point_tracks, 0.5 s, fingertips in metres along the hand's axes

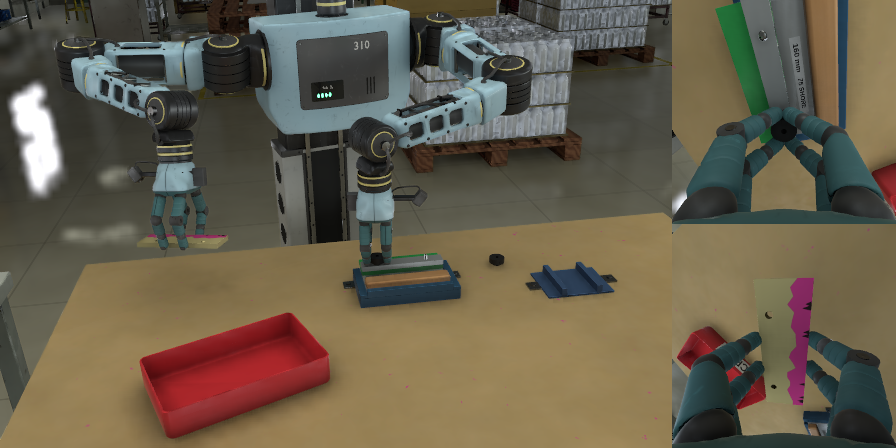R -270 24 1184, 4 98 18, 25 -18 95, 43, tips 18 -30 131, 19 30 131, -19 30 131, -19 -30 131. L 75 57 1241, 6 91 42, -10 42 -90, 0, tips 19 6 131, 19 -9 132, -19 -7 131, -19 9 132. Base. Camera 1412, -5 -91 -42
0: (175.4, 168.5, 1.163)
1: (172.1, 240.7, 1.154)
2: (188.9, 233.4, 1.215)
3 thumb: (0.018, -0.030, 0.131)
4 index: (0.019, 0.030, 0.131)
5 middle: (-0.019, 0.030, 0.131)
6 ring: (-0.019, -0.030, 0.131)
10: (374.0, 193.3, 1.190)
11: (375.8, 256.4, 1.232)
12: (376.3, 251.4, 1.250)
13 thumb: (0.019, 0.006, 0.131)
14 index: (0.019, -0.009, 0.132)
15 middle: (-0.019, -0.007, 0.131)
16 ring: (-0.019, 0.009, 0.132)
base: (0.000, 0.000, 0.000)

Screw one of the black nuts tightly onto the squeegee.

0: (175.3, 168.5, 1.163)
1: (174.0, 239.8, 1.161)
2: (187.0, 234.2, 1.208)
3 thumb: (0.018, -0.016, 0.128)
4 index: (0.019, 0.006, 0.123)
5 middle: (-0.019, 0.006, 0.124)
6 ring: (-0.019, -0.007, 0.124)
10: (373.7, 193.7, 1.190)
11: (371.8, 256.0, 1.235)
12: (379.5, 252.2, 1.247)
13 thumb: (0.018, 0.000, 0.128)
14 index: (0.019, 0.002, 0.126)
15 middle: (-0.019, 0.000, 0.127)
16 ring: (-0.019, -0.002, 0.126)
